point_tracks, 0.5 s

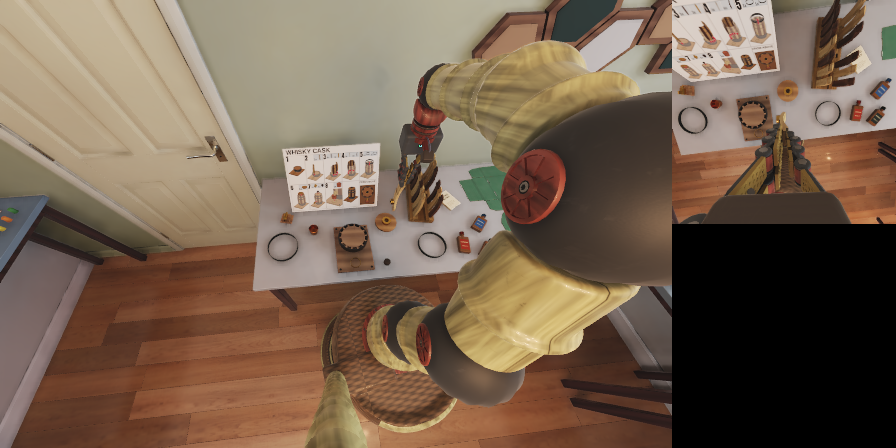R 215 -143 700, 1 49 87, 100 -1 0, 6. Base. Camera 941, 0 -50 -87
0: (415.4, 147.1, 0.596)
1: (399.7, 177.4, 0.700)
2: (407.9, 177.3, 0.700)
base: (0.000, 0.000, 0.000)

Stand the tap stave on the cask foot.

0: (391.7, 164.3, 0.563)
1: (381.3, 195.7, 0.663)
2: (384.6, 191.3, 0.671)
